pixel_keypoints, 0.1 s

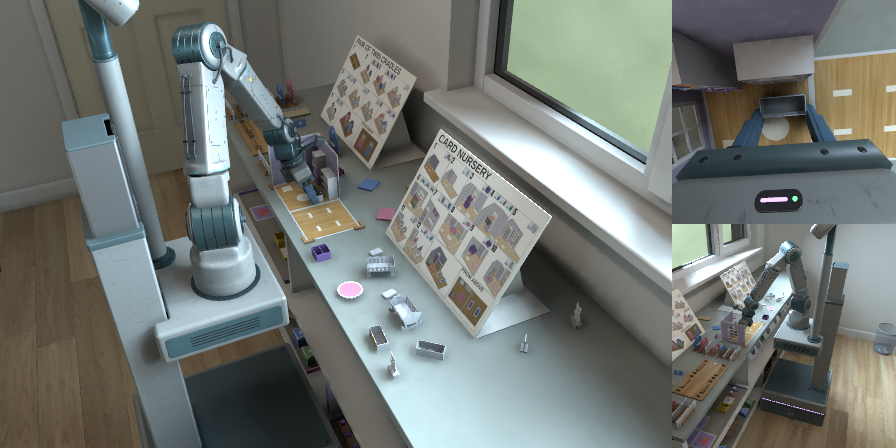R -72 -84 1832, 34 69 64, 36 53 -77, 55. Base. Camera 1710, -5 -82 -57

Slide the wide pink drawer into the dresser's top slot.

R458408501470447499478464502 B500500500
